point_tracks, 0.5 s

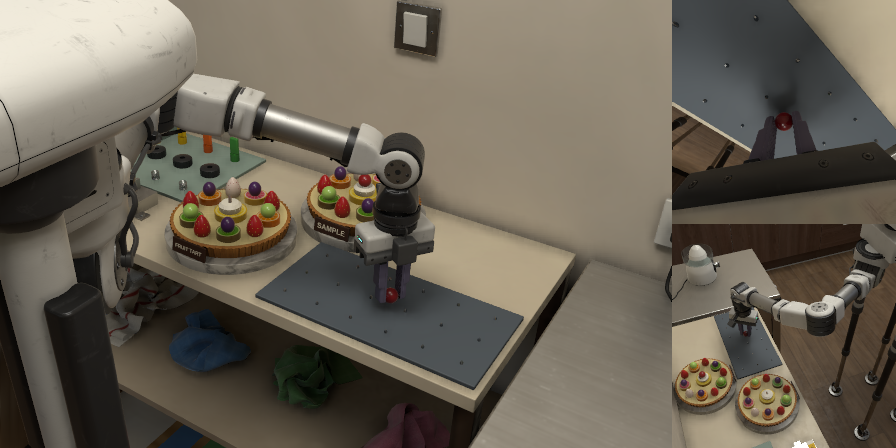R 85 104 1179, -2 86 51, 93 -17 33, 23. Base. Camera 729, 3 -86 -51
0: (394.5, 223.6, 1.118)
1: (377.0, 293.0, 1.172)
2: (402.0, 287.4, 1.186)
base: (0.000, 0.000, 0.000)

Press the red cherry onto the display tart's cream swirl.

0: (356.0, 160.9, 1.117)
1: (344.0, 232.6, 1.173)
2: (362.0, 229.1, 1.183)
